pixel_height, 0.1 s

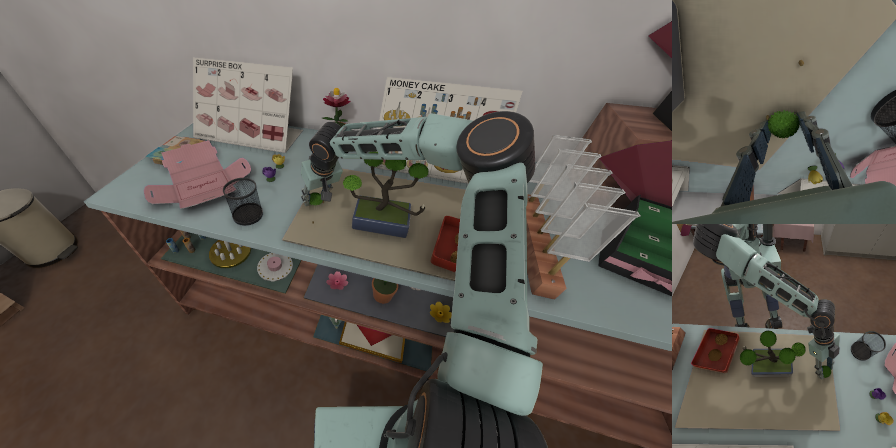R -66 582 683, -17 91 38, -90 2 -44, 48. Camera 618, 0 72 70, 100 0 0

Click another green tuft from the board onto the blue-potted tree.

R314195042500500500490
